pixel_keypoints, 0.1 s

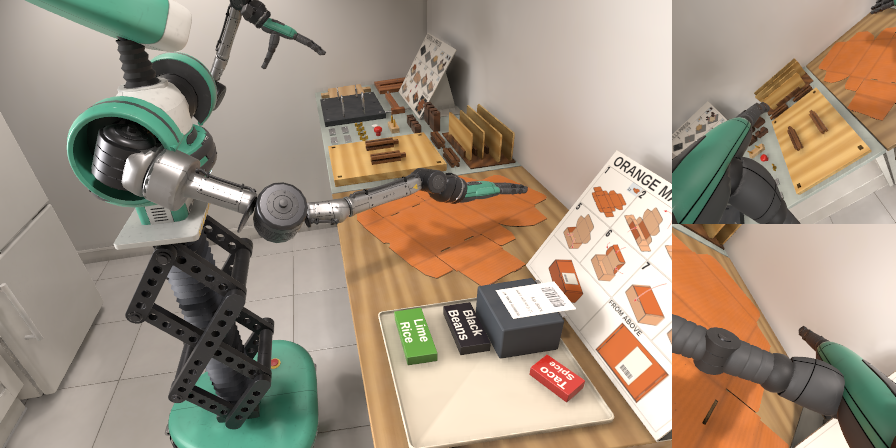R 368 -12 1044, 50 76 41, 76 -61 20, 96, tips 122 1 32, 27 145 96, 4 153 102, -18 145 97, -39 125 83. L -140 -487 1329, 12 83 54, -99 14 0, 96, tips 17 31 114, 26 -143 97, 4 -153 102, -17 -145 97, -39 -125 83. Base. Camera 1549, -12 -83 -54

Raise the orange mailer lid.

R638447482625528490665497488t500500501i499501499r500500500l500500501 L446198500t500500500i500499500m500500500r500500500l500500500 B500500500
